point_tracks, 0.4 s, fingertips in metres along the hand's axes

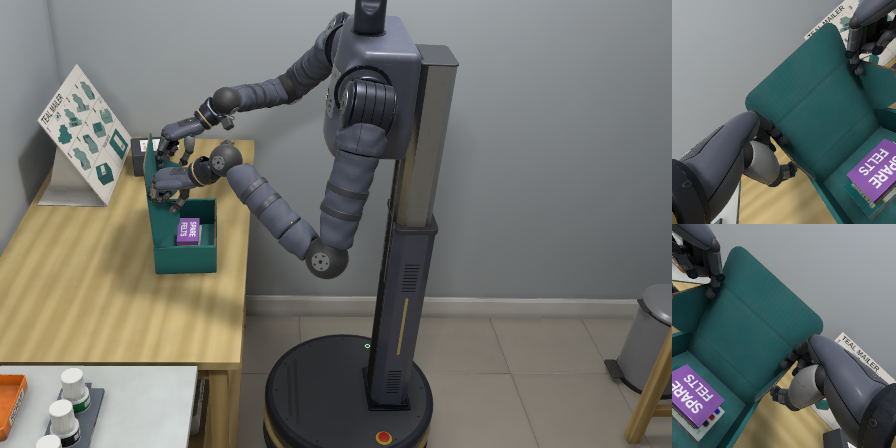R -433 -156 1814, -33 86 38, -85 -10 -51, 18, tips 16 24 124, 15 70 126, 6 43 74, -10 40 66, -21 39 59. L -409 -46 1646, -37 74 57, 92 39 9, 17, tips 15 -25 124, 15 -71 125, 6 -44 74, -10 -40 66, -21 -39 60. Base. Camera 1880, 7 -84 -54
0: (181.0, 121.5, 1.768)
1: (176.6, 164.6, 1.823)
2: (162.6, 162.5, 1.804)
3 thumb: (0.016, 0.024, 0.124)
4 index: (0.015, 0.070, 0.126)
5 middle: (0.006, 0.043, 0.074)
6 ring: (-0.010, 0.040, 0.066)
7 little: (-0.021, 0.039, 0.059)
10: (175.1, 164.2, 1.578)
11: (170.6, 206.9, 1.648)
12: (155.8, 200.7, 1.644)
13 thumb: (0.015, -0.025, 0.124)
14 index: (0.015, -0.071, 0.125)
15 middle: (0.006, -0.044, 0.074)
16 ring: (-0.010, -0.040, 0.066)
17 little: (-0.021, -0.039, 0.060)
base: (0.000, 0.000, 0.000)

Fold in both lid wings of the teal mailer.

0: (180.5, 119.8, 1.778)
1: (176.1, 162.6, 1.834)
2: (163.4, 162.0, 1.808)
3 thumb: (0.017, 0.024, 0.124)
5 middle: (0.006, 0.043, 0.075)
10: (173.8, 166.4, 1.570)
11: (169.8, 209.4, 1.640)
12: (156.2, 201.8, 1.642)
13 thumb: (0.016, -0.025, 0.124)
